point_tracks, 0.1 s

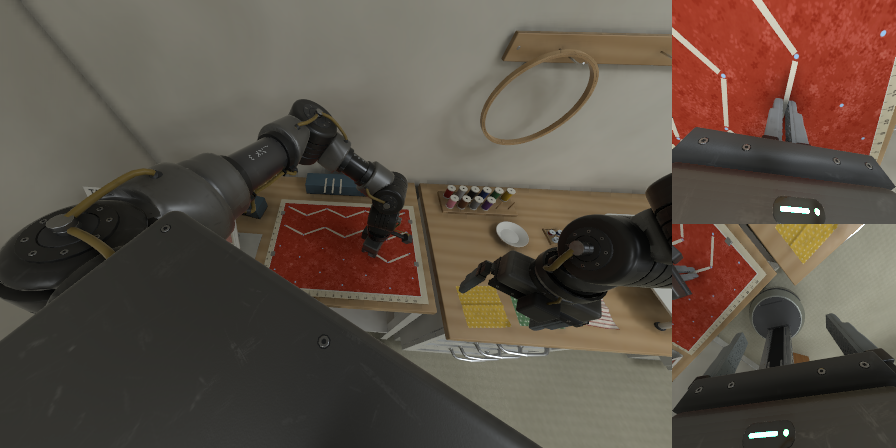R 292 143 400, 0 56 83, 85 44 -29, 110. L 125 96 768, 0 56 83, -51 71 -49, 6. Base. Head 32 56. Camera 1520, 0 -56 -83
0: (552.9, 279.6, 0.301)
1: (461.6, 284.0, 0.419)
2: (539.1, 323.7, 0.381)
10: (377.0, 232.5, 0.669)
11: (369.8, 254.0, 0.762)
12: (373.1, 248.1, 0.774)
base: (0.000, 0.000, 0.000)
head: (0.558, 0.978)

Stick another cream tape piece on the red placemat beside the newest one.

0: (553.1, 279.8, 0.301)
1: (461.8, 284.1, 0.419)
2: (539.3, 323.9, 0.381)
10: (376.8, 233.0, 0.671)
11: (369.1, 255.4, 0.761)
12: (373.6, 247.2, 0.779)
